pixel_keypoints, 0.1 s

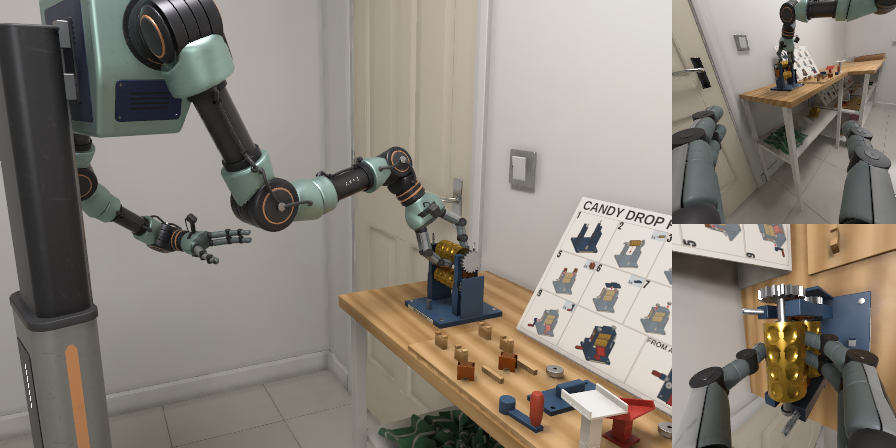R 257 62 1244, 60 78 14, -76 62 -18, 36, tips 0 -26 145, 12 27 147, -12 27 147. L -281 63 1520, 90 10 -41, -42 40 -82, 126, tips 0 75 145, 12 -74 147, -12 -74 147. Base. Camera 1339, -2 -97 -23

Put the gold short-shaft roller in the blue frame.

R583477501623533500609550502t500532485i500473490m500473490 L358526500 B500500500
